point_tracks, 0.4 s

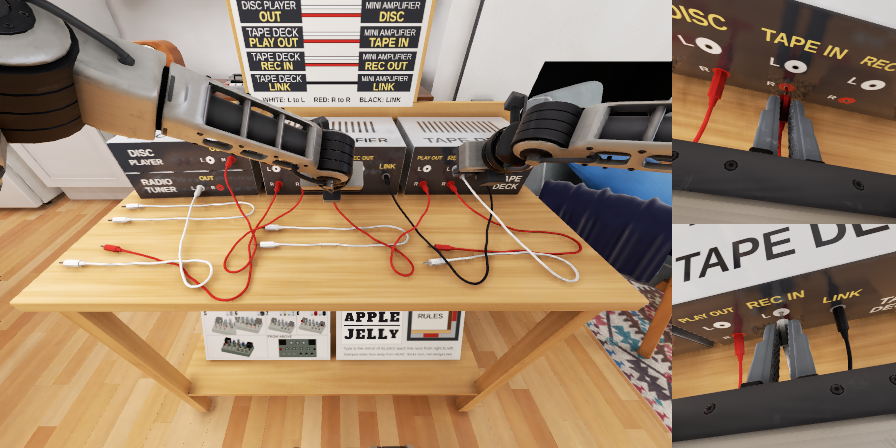R 270 -113 529, 0 2 100, 100 0 0, 11. L -9 -82 555, -1 6 100, 100 0 1, 10. Base. Head -1 41. Camera 343, 0 -76 -66
0: (498.9, 153.2, 0.409)
1: (454.3, 170.3, 0.529)
2: (468.6, 170.3, 0.529)
10: (330.8, 172.8, 0.435)
11: (337.8, 186.6, 0.555)
12: (324.3, 186.6, 0.555)
base: (0.000, 0.000, 0.000)
head: (-0.017, 0.715)

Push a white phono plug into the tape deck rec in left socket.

0: (495.2, 150.0, 0.419)
1: (454.6, 167.4, 0.538)
2: (463.9, 167.4, 0.539)
10: (331.0, 169.1, 0.446)
11: (335.5, 183.2, 0.566)
12: (326.8, 183.2, 0.565)
head: (-0.014, 0.713)
